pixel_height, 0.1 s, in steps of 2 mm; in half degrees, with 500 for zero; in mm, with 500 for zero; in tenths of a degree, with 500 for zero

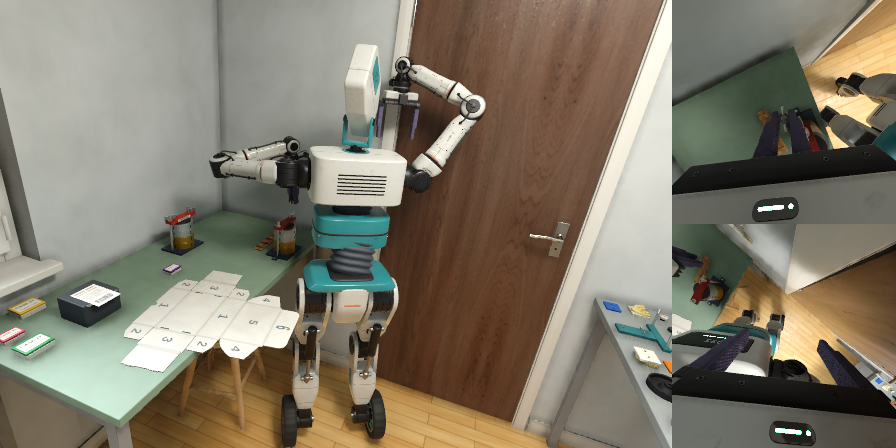R 256 223 1541, 0 100 0, 99 0 17, 128. L -143 564 1633, 7 99 12, 81 1 -59, 17. Base. Camera 1566, 3 38 93, 100 -9 0

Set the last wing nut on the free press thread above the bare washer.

R394134672 L296200502499502499492 B500500500
